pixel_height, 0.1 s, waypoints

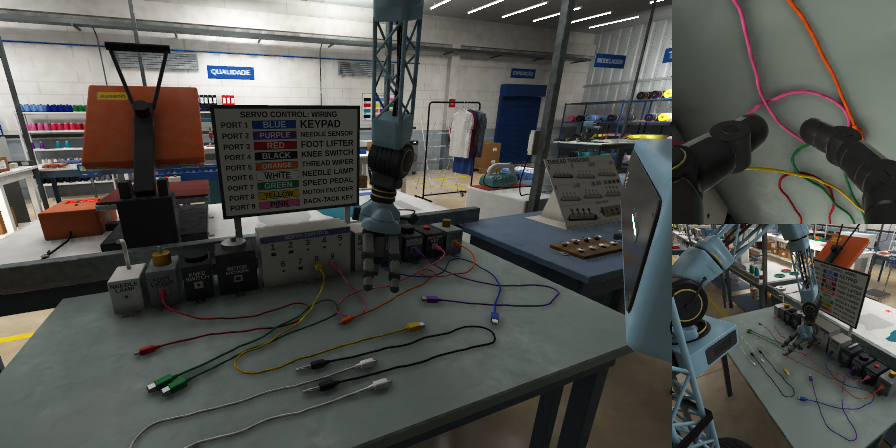R 80 353 764, -16 99 2, 11 4 -99, 24, tips 0 -24 176, 30 125 156, 0 22 178, -30 125 157. Camera 451, 0 30 95, 100 1 0

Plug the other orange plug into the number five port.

R361271096498469499499t500500500i500500500m500499500r500500500
